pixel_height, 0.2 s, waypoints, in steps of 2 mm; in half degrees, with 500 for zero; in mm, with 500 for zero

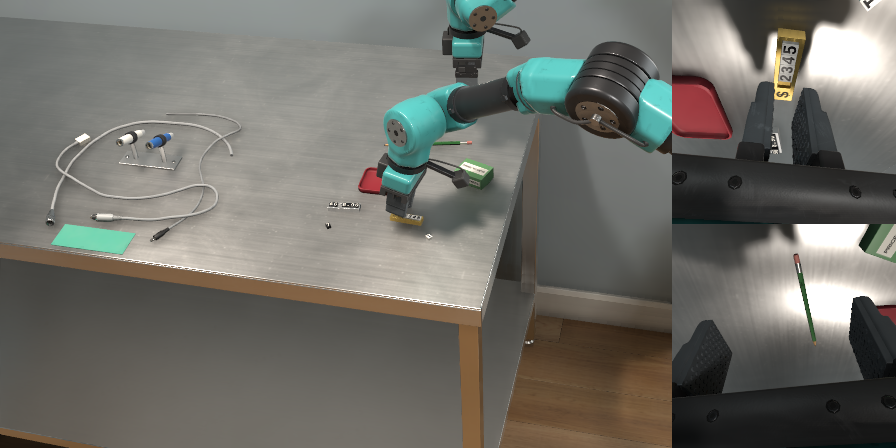R 140 1194 1805, 0 100 0, -16 0 -99, 94. L -10 1303 1575, -18 98 8, -43 0 -90, 18. Camera 2192, -6 65 76, 100 10 0

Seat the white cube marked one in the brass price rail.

R468076499 L403201448495531497500
